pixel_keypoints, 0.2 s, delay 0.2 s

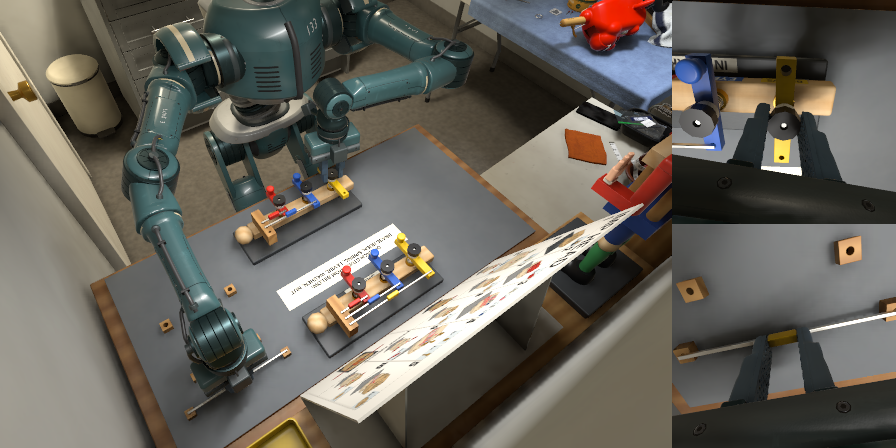R -174 281 779, -2 60 80, 82 -45 35, 25. L -10 -116 996, -2 60 80, 91 -32 26, 27. Base. Camera 1699, 2 -59 -80

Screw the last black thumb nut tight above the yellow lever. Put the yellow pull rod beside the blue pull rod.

R391697501398735507408726495 L495366499499422495491426503 B500500500
